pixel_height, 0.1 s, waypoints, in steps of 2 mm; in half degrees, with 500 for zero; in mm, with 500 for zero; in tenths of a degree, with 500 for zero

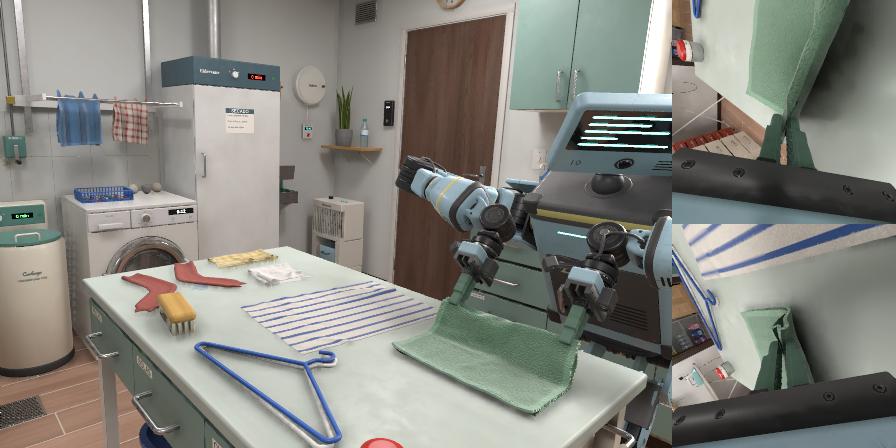R 274 364 998, -49 76 -42, 58 65 49, 8. L 429 363 811, -50 75 -44, 58 66 48, 8. Base. Camera 1300, 1 20 98, 100 -3 0

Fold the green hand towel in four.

R462306458500500500501 L571347456502500497501 B500500500
